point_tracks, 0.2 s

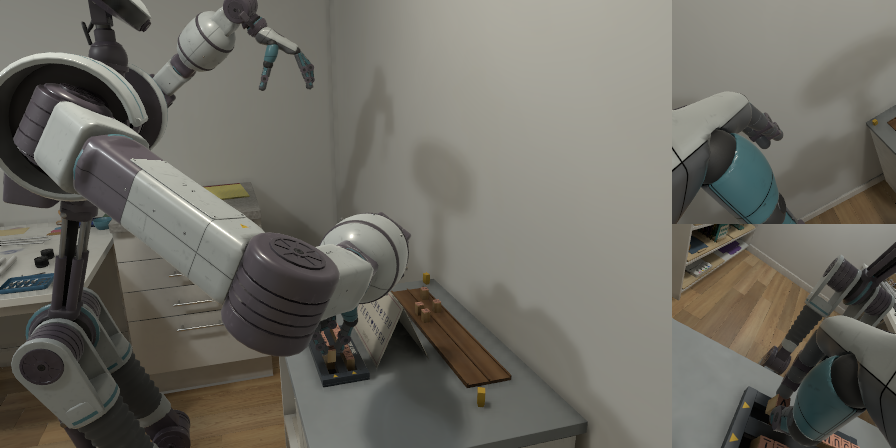R -10 253 1030, 1 95 31, -99 6 -14, 1, tips 21 42 153, 24 72 155, 9 55 79. L -151 -425 1501, 3 96 29, -97 10 -20, 119, tips 21 14 152, 30 -130 154, 6 -130 154. Base. Camera 619, -3 -95 -30
0: (329.3, 292.1, 0.993)
1: (335.1, 343.9, 1.031)
2: (325.3, 344.8, 1.028)
3: (0.021, 0.042, 0.153)
4: (0.024, 0.072, 0.155)
5: (0.009, 0.055, 0.079)
10: (282.7, 41.2, 1.466)
11: (262.3, 84.1, 1.487)
12: (307.8, 82.3, 1.515)
13: (0.021, 0.014, 0.152)
14: (0.030, -0.130, 0.154)
15: (0.006, -0.130, 0.154)
base: (0.000, 0.000, 0.000)

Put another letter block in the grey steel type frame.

0: (329.2, 297.2, 0.997)
1: (334.9, 348.4, 1.036)
2: (325.5, 349.4, 1.033)
3: (0.023, 0.053, 0.150)
4: (0.026, 0.062, 0.152)
10: (282.7, 41.2, 1.466)
11: (262.3, 84.1, 1.487)
12: (307.8, 82.2, 1.515)
